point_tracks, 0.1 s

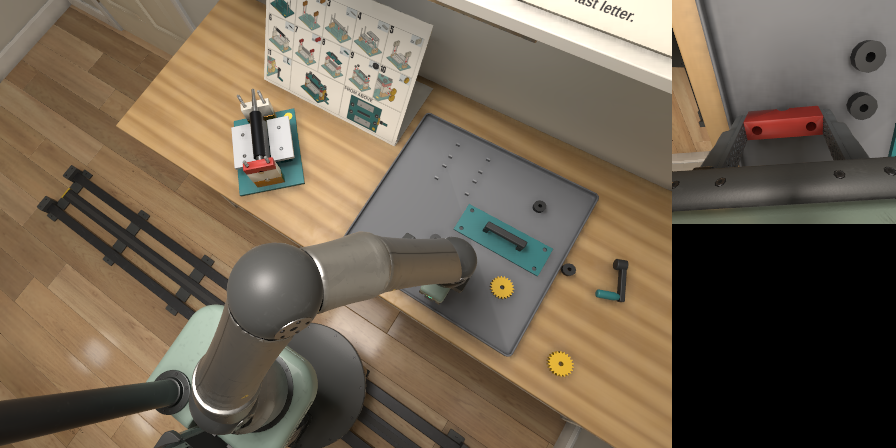R 225 124 905, 14 29 95, 55 -82 17, 71. Base. Camera 958, -14 -29 -95
0: (444.7, 270.1, 0.791)
1: (427.7, 297.6, 0.898)
2: (449.1, 262.5, 0.913)
base: (0.000, 0.000, 0.000)

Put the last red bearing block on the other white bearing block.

0: (435.4, 258.0, 0.776)
1: (420.2, 284.6, 0.883)
2: (440.3, 254.6, 0.896)
